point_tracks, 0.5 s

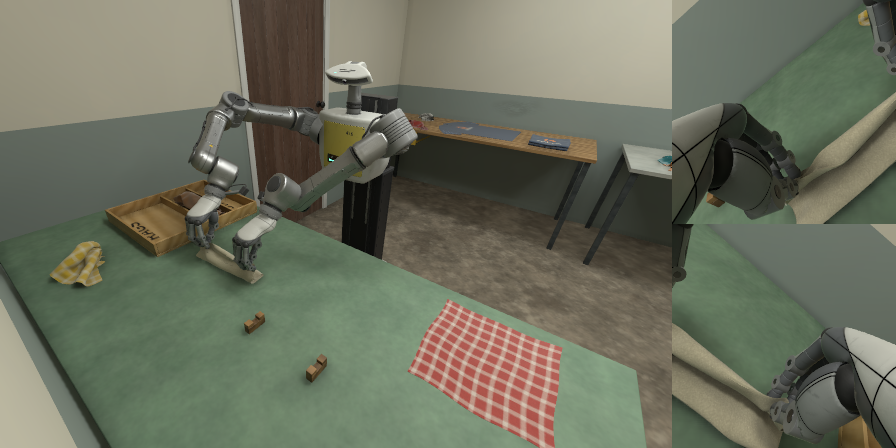R -408 59 949, -8 91 41, -47 33 -82, 0, tips 18 46 132, 28 58 135, 6 58 134, -11 54 132. L -251 112 865, -9 90 42, 63 -27 72, 0, tips 18 -46 132, 27 -59 135, 6 -59 135, -11 -55 131. Base. Camera 1410, 3 -87 -50
0: (201.5, 206.3, 0.899)
1: (208.0, 240.6, 0.957)
2: (202.8, 243.0, 0.941)
3: (0.018, 0.046, 0.132)
4: (0.028, 0.058, 0.135)
5: (0.006, 0.058, 0.134)
6: (-0.011, 0.054, 0.132)
10: (246.5, 224.5, 0.815)
11: (250.7, 260.8, 0.873)
12: (244.8, 263.3, 0.858)
13: (0.018, -0.046, 0.132)
14: (0.027, -0.059, 0.135)
15: (0.006, -0.059, 0.135)
16: (-0.011, -0.055, 0.131)
base: (0.000, 0.000, 0.000)

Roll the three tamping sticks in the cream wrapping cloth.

0: (205.9, 207.6, 0.913)
1: (212.2, 241.2, 0.971)
2: (207.1, 243.7, 0.955)
3: (0.020, 0.070, 0.120)
4: (0.022, 0.042, 0.128)
5: (0.006, 0.051, 0.131)
10: (250.1, 225.8, 0.828)
11: (254.1, 261.4, 0.886)
12: (248.3, 264.0, 0.871)
13: (0.021, -0.070, 0.120)
14: (0.022, -0.043, 0.128)
15: (0.006, -0.051, 0.131)
16: (-0.012, -0.055, 0.131)
